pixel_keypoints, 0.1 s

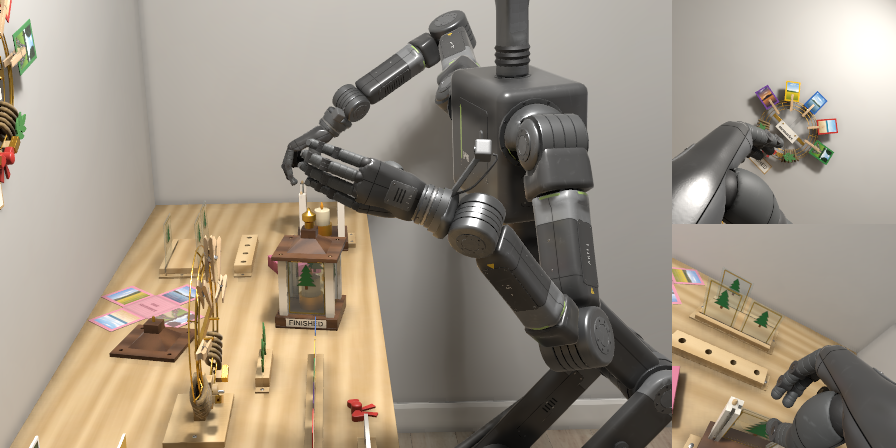R -85 -107 2174, -8 98 17, -99 -10 9, 18, tips 15 30 125, 24 64 126, 6 63 125, -10 40 66, -21 39 59. L 5 -99 1299, -67 -39 64, 65 11 75, 96, tips 15 12 123, 21 -106 124, 4 -106 125, -13 -107 122, -28 -104 102. Base. Camera 752, -2 -95 -32

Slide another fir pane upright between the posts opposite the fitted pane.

R457348491463424490444422490t500499500i500500500m500501500r500500500l500500500 L561441500527407500476387500 B500500500
